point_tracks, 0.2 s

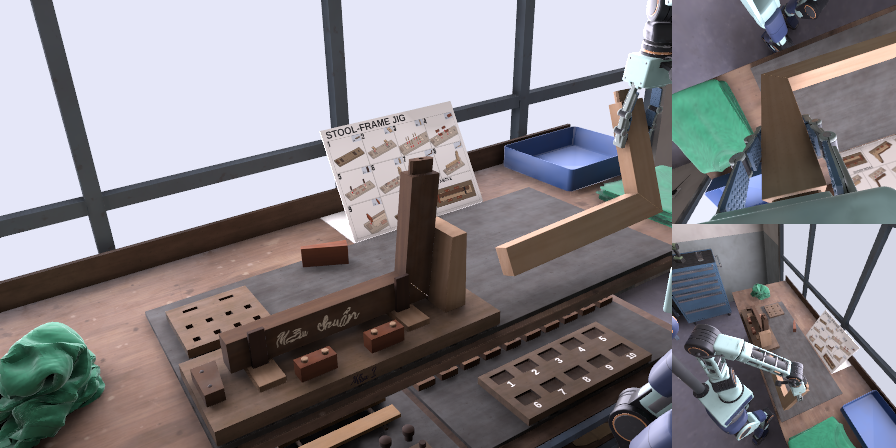R 665 -198 1384, -1 86 52, -91 20 -36, 62. Base. Camera 731, -7 -90 -43
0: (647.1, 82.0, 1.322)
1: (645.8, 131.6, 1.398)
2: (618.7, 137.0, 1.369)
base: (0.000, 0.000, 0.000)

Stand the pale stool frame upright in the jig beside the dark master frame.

0: (641.5, 73.3, 1.327)
1: (637.2, 124.4, 1.399)
2: (614.6, 127.8, 1.374)
